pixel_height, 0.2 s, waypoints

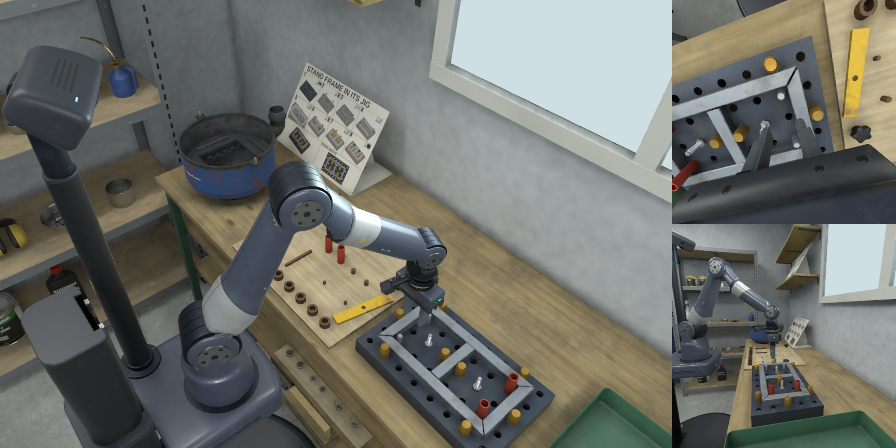R 191 1038 793, 0 100 -1, -63 1 77, 35. Base. Camera 1169, 0 68 73, 100 -1 0

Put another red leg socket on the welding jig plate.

R401299132501500500500 B500500500
